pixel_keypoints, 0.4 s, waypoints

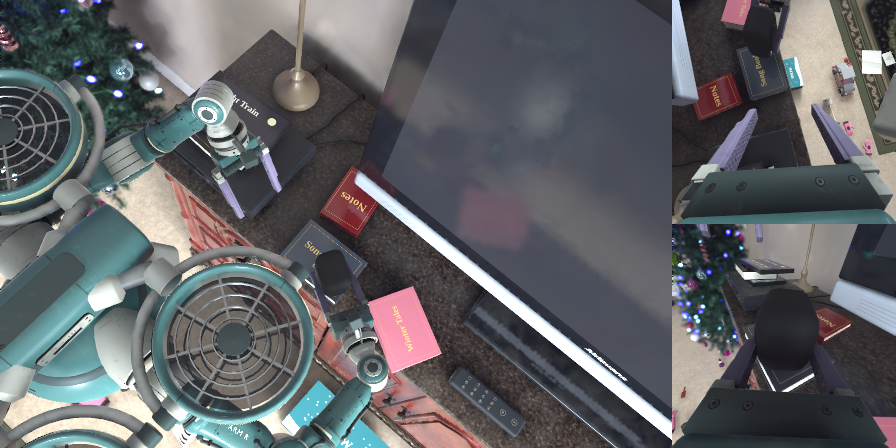R -11 102 1221, -35 -78 52, 94 -28 20, 60. L -153 -50 1142, 23 67 71, -76 58 -29, 80. Camera 1254, 10 -34 -94

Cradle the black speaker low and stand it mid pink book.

R551704492532620502563622494 L400391500400482500441439500
